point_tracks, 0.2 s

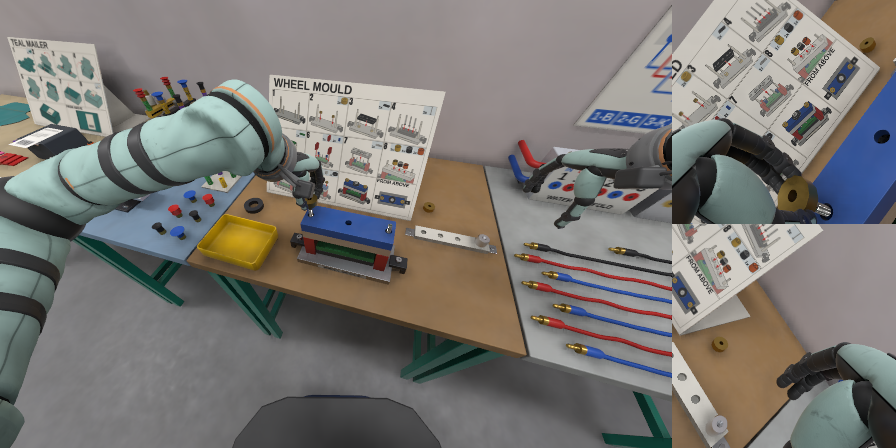R 335 -34 356, 0 64 76, 2 -76 64, 65, tips 13 1 104, 20 78 106, 5 78 106. L -50 -48 420, 0 64 77, -43 70 -58, 22, tips 13 -21 104, 20 -56 105, 5 -56 105. Base. Head 1 39. Camera 1304, 0 -64 -77
0: (618.9, 129.0, 0.265)
1: (562.8, 222.1, 0.329)
2: (531.3, 184.4, 0.384)
3: (0.013, 0.001, 0.104)
4: (0.020, 0.078, 0.106)
5: (0.005, 0.078, 0.106)
10: (300.6, 138.1, 0.328)
11: (302.5, 204.9, 0.408)
12: (313.7, 190.8, 0.432)
13: (0.013, -0.021, 0.104)
14: (0.020, -0.056, 0.105)
15: (0.005, -0.056, 0.105)
base: (0.000, 0.000, 0.000)
head: (0.010, 0.676)

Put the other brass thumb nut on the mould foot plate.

0: (619.7, 129.2, 0.264)
1: (563.3, 222.4, 0.329)
2: (531.6, 184.5, 0.383)
3: (0.012, 0.000, 0.104)
4: (0.020, 0.079, 0.106)
10: (301.1, 138.1, 0.327)
11: (305.0, 202.4, 0.411)
12: (312.2, 193.3, 0.427)
13: (0.014, -0.035, 0.101)
14: (0.019, -0.049, 0.103)
15: (0.005, -0.050, 0.103)
head: (0.012, 0.676)
